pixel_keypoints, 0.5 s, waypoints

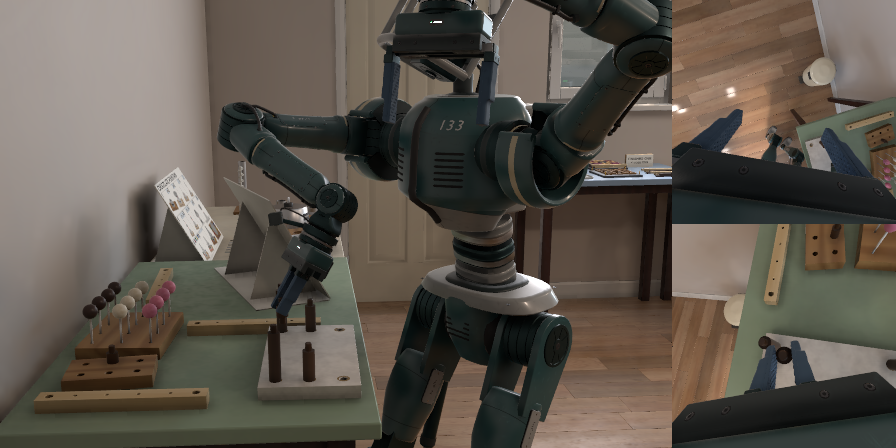R -98 146 1323, -48 88 -2, -37 -18 91, 20. L 121 -135 910, -9 100 2, -88 -9 46, 110. Base. Camera 567, -2 -98 -21

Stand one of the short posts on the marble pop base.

R535560480506654482498645478 L606190500 B500500500
